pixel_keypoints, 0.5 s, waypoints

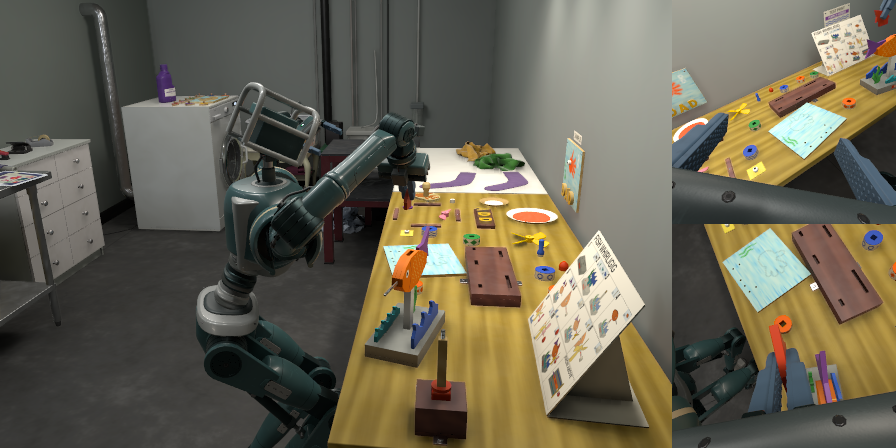R 174 -73 1418, 21 62 76, 93 11 -35, 7. L -27 -277 1978, 80 41 -43, -59 64 -49, 110. Base. Camera 709, -3 -95 -32

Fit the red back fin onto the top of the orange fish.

R565401501566453500575454501 L464357500 B467444476
